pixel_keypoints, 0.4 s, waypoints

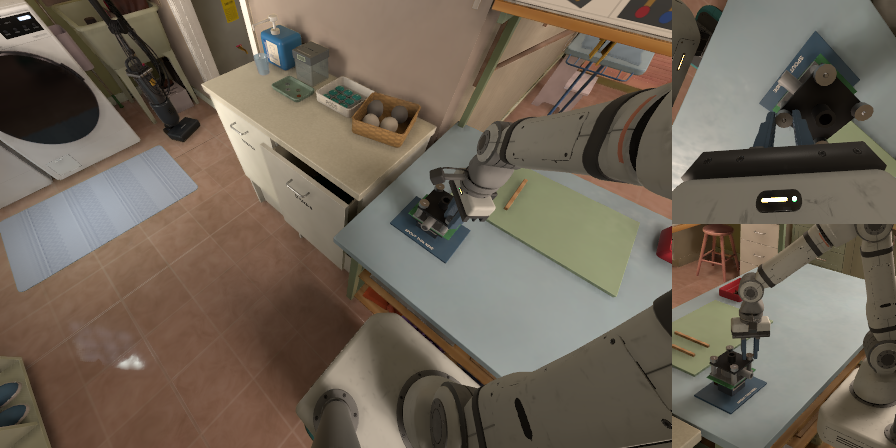R 284 -12 592, 0 53 85, -2 -85 53, 24. Base. Camera 626, 0 -53 -85

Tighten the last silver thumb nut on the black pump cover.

R638443501608497510618486490 B500500500
